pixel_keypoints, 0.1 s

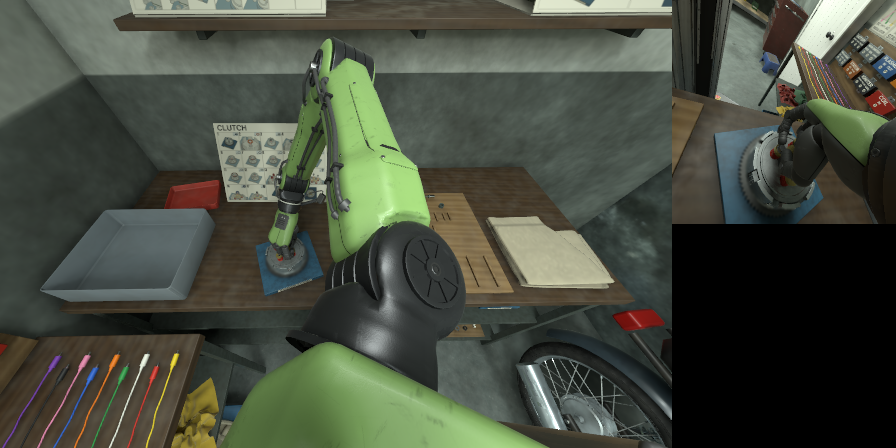R -140 81 692, 0 62 79, -40 72 -56, 0, tips 13 36 107, 25 54 108, 7 45 69, -11 41 61. Base. Head -66 52. Camera 690, 0 -61 -79

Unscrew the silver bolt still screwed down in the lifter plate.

R447503502456534501452542501t496501499i501500500m500500499r500500500 B500500500
